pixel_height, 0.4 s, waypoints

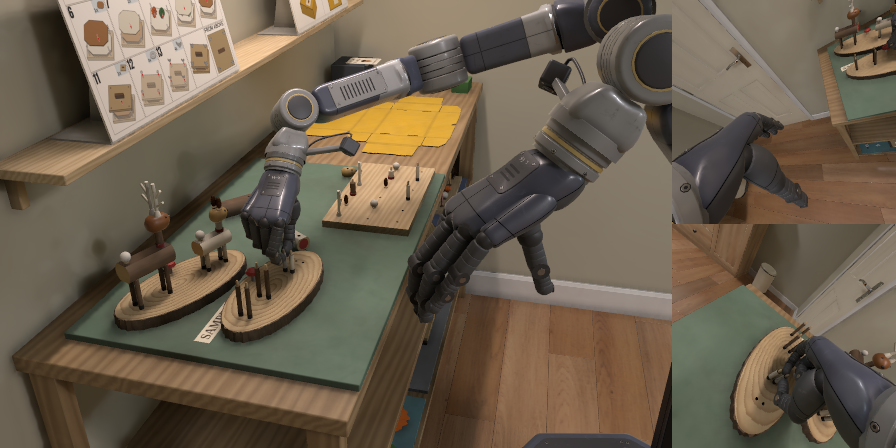R -102 516 890, -2 100 -8, -30 -8 -95, 0, tips 17 35 106, 19 56 108, 6 45 63, -10 43 56, -22 41 51. L 123 332 512, 0 100 0, 99 0 12, 96, tips 15 12 123, 21 -106 124, 4 -106 125, -13 -107 122, -28 -104 102. Base. Camera 565, -2 45 89, 100 3 0

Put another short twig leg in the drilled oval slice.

R281261049500500500504t500498501i499504500m500499507r500498504l500498505 L481288233500500500500 B500500500
